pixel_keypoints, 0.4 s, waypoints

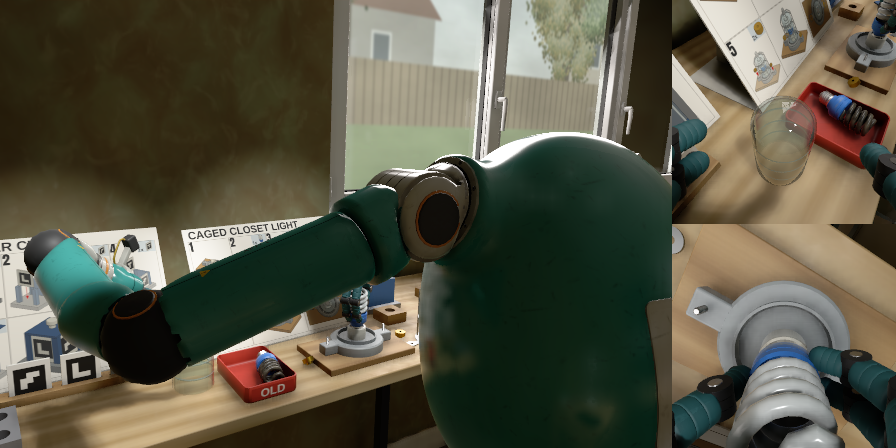R 51 201 1168, -1 98 18, -41 15 -90, 36, tips 0 -28 145, 12 24 146, -12 27 146. L -313 146 916, 36 44 83, 89 10 -44, 99, tips 0 59 146, 12 -57 146, -12 -57 147. Base. Camera 512, 3 -98 -19

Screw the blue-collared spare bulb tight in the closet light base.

R521553500528627488513632512t500516495i500490497m500487497 L277586500351629499300612501t500500500i500500500m500500500 B500500500
